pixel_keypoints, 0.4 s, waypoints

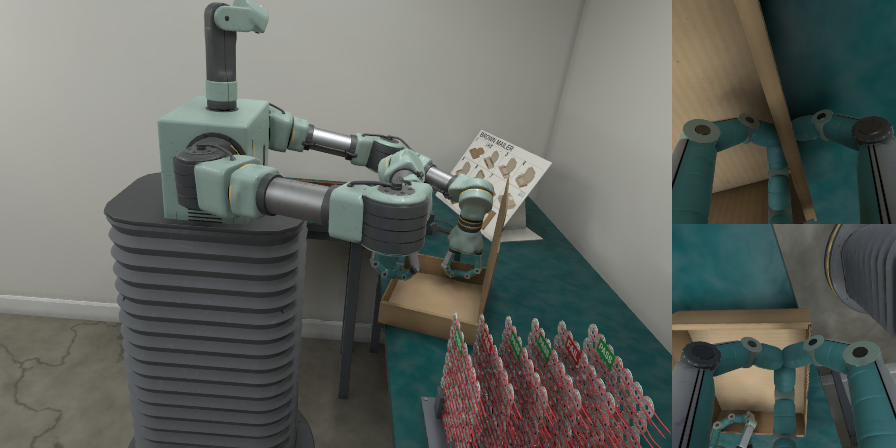R 131 114 1070, 1 92 40, -62 -31 72, 0, tips 0 -9 132, 7 2 133, -6 4 132. L 328 137 1329, -7 86 50, 6 -50 86, 5, tips 0 14 135, 8 -6 131, -3 -7 131. Base. Camera 661, 7 -91 -41

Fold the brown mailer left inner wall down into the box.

R561501502562579502556574502t500501500i496499498m503499498 L629518502619568504621579499t500477480i478515476m519517476 B500500500
